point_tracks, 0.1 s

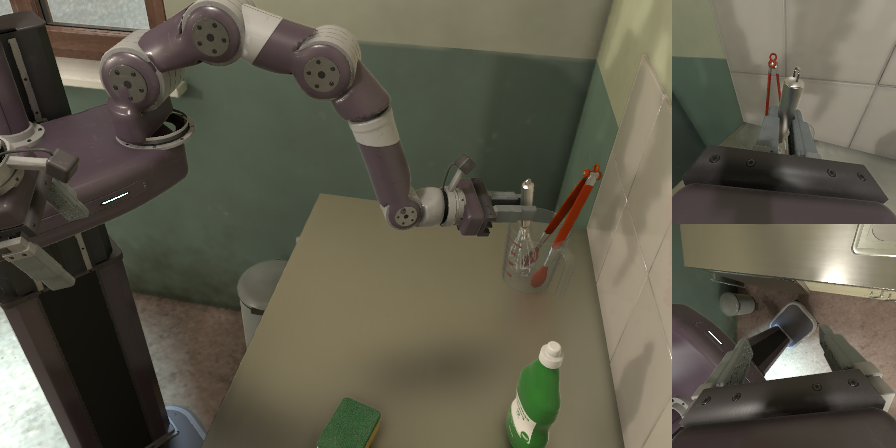R -329 24 707, 24 58 78, 11 78 -62, 94. L 331 -29 1015, 99 0 16, 10 75 -66, 18. Camera 789, 0 -80 -60
0: (-2.3, 179.9, 0.614)
1: (73.6, 207.2, 0.743)
2: (56.6, 282.3, 0.672)
10: (458.4, 205.8, 0.997)
11: (527.2, 214.2, 1.003)
12: (520.3, 198.4, 1.028)

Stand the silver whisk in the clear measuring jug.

0: (-2.4, 179.9, 0.614)
1: (73.6, 207.3, 0.742)
2: (56.7, 282.3, 0.672)
10: (458.0, 206.5, 0.997)
11: (529.4, 220.1, 0.995)
12: (517.8, 193.5, 1.037)
